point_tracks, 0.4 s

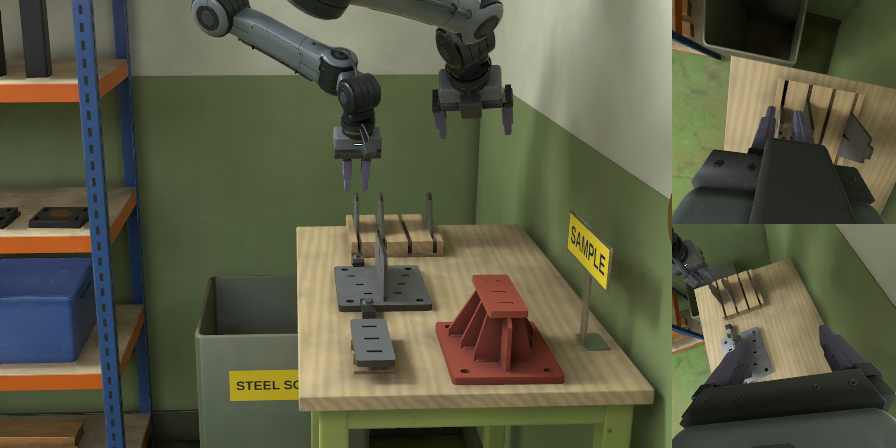R 228 -160 1498, 20 52 83, 98 -4 -20, 94. L 41 -86 1908, -2 82 58, 100 -1 5, 25. Base. Camera 594, 0 -96 -29
0: (468.7, 77.7, 1.398)
1: (439.2, 127.2, 1.510)
2: (509.4, 123.0, 1.486)
10: (356.7, 131.7, 1.839)
11: (365.6, 181.9, 1.909)
12: (344.0, 182.0, 1.907)
base: (0.000, 0.000, 0.000)

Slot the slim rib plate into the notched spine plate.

0: (468.8, 77.6, 1.398)
1: (439.3, 127.2, 1.510)
2: (509.5, 123.0, 1.486)
10: (356.7, 155.8, 1.852)
11: (365.6, 204.8, 1.922)
12: (344.2, 205.0, 1.920)
